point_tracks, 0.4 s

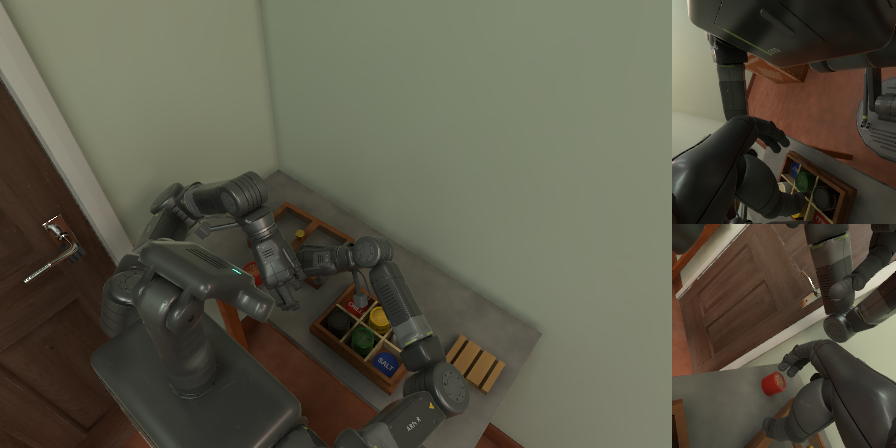R -84 133 1114, -33 39 86, -94 -16 -29, 61, tips 15 8 124, 24 84 125, 6 85 126, -10 40 66, -22 39 60. L -101 134 952, 29 55 78, -28 -73 62, 61, tips 15 -9 124, 24 -84 126, 6 -85 126, -10 -41 66, -21 -39 60. Camera 1072, 1 -64 -76
0: (315.0, 262.5, 1.011)
1: (316.5, 280.3, 1.126)
2: (283.9, 276.2, 1.102)
3: (0.015, 0.008, 0.124)
4: (0.024, 0.084, 0.125)
5: (0.006, 0.085, 0.126)
6: (-0.010, 0.040, 0.066)
7: (-0.022, 0.039, 0.060)
10: (262.1, 259.6, 0.858)
11: (281.8, 272.2, 0.977)
12: (290.3, 304.4, 0.927)
13: (0.015, -0.009, 0.124)
14: (0.024, -0.084, 0.126)
15: (0.006, -0.085, 0.126)
16: (-0.010, -0.041, 0.066)
17: (-0.021, -0.039, 0.060)

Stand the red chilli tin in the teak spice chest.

0: (268.7, 245.5, 1.055)
1: (281.1, 263.3, 1.170)
2: (248.4, 263.4, 1.153)
4: (0.024, 0.085, 0.125)
7: (-0.021, 0.039, 0.060)
10: (261.8, 259.5, 0.858)
11: (281.7, 272.2, 0.977)
12: (290.1, 304.3, 0.927)
14: (0.024, -0.085, 0.126)
16: (-0.010, -0.041, 0.065)
17: (-0.022, -0.039, 0.060)
